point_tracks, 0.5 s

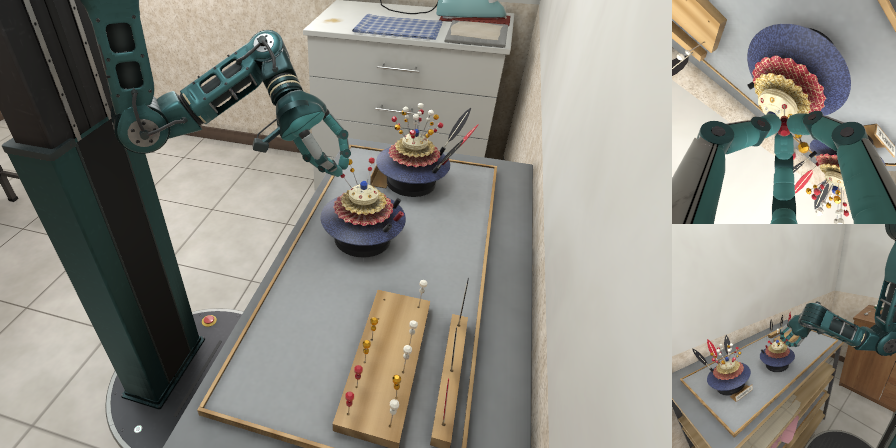R 1 -108 929, 57 74 35, 10 -49 87, 7, tips 0 -12 152, 11 6 151, -9 5 152. Base. Camera 675, -1 -78 -63
0: (297.9, 113.4, 0.887)
1: (335.1, 168.4, 0.917)
2: (336.5, 162.9, 0.941)
3: (0.000, -0.012, 0.152)
4: (0.011, 0.006, 0.151)
5: (-0.009, 0.005, 0.152)
base: (0.000, 0.000, 0.000)

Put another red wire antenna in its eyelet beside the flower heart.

0: (298.3, 114.0, 0.887)
1: (335.4, 169.5, 0.915)
2: (337.0, 163.0, 0.943)
3: (0.000, -0.014, 0.152)
4: (0.012, 0.007, 0.151)
5: (-0.011, 0.007, 0.152)
